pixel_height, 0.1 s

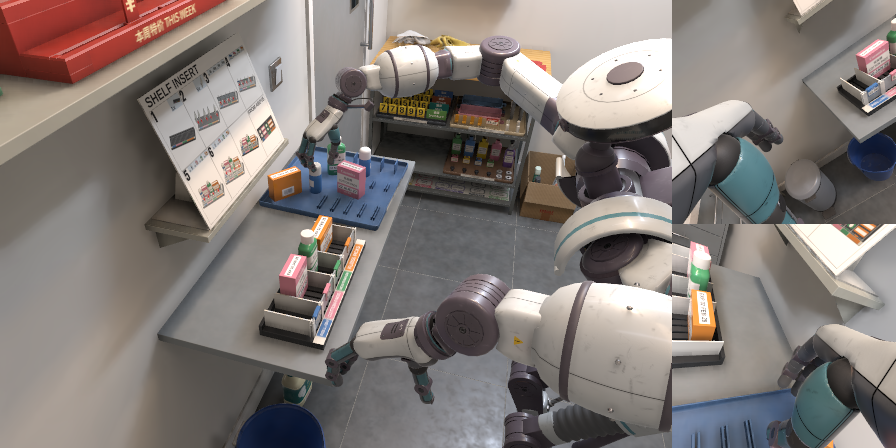R -45 805 1367, 0 100 -1, -85 -1 -53, 45, tips 21 26 153, 30 91 154, 5 91 154. L 75 710 512, 0 100 0, 95 0 -33, 119, tips 22 14 152, 30 -130 154, 6 -130 154. Base. Camera 972, 0 61 80, 100 0 0

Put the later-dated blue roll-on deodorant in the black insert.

R318157162501520500501t500500500i500500500m500500500 L382381262 B500500500
